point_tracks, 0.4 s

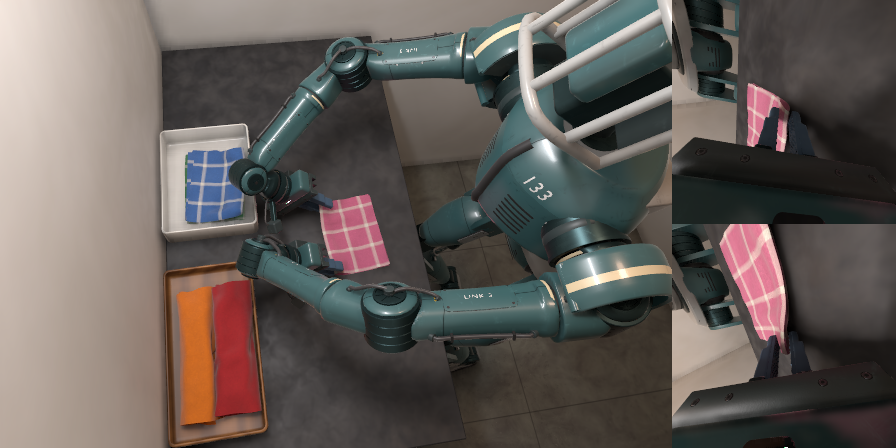R -28 -42 1161, 69 24 68, -71 39 59, 16. L -5 94 1101, 68 15 72, -71 39 59, 16. Camera 1063, 6 -42 -91
0: (281.4, 188.9, 1.080)
1: (328.2, 201.0, 1.150)
2: (317.0, 207.5, 1.171)
10: (290.3, 261.8, 1.015)
11: (326.5, 270.0, 1.112)
12: (338.4, 264.3, 1.090)

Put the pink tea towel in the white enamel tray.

0: (276.8, 187.8, 1.072)
1: (322.9, 200.9, 1.146)
2: (311.5, 207.3, 1.166)
10: (285.5, 260.9, 1.008)
11: (320.7, 270.0, 1.107)
12: (332.9, 264.4, 1.087)
